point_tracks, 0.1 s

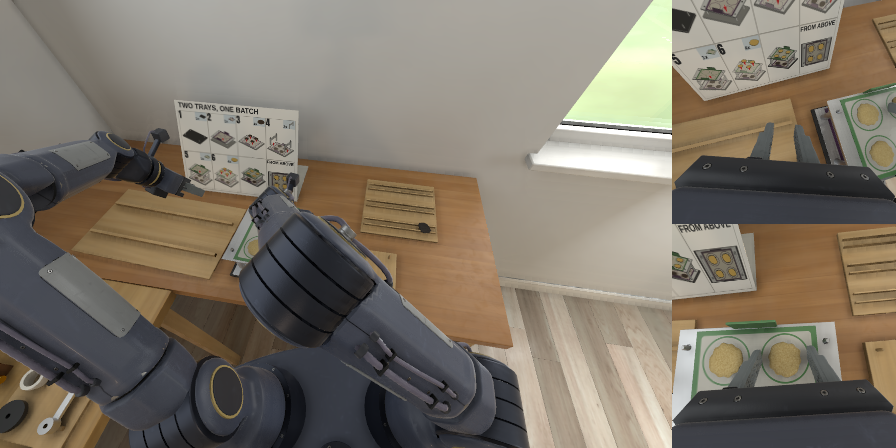R -107 0 740, 8 14 99, 99 14 -10, 64. L -387 -94 721, 25 17 95, 86 40 -30, 28. Base. Camera 719, 0 -60 -80
0: (285.2, 216.0, 0.622)
1: (282.3, 220.9, 0.744)
2: (311.3, 225.0, 0.736)
10: (153.4, 173.0, 0.607)
11: (199.6, 191.8, 0.714)
12: (187.2, 185.3, 0.729)
base: (0.000, 0.000, 0.000)

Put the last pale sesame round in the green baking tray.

0: (284.1, 215.1, 0.608)
1: (281.3, 220.2, 0.731)
2: (310.8, 224.4, 0.722)
10: (153.5, 173.0, 0.607)
11: (199.7, 191.7, 0.714)
12: (187.2, 185.3, 0.728)
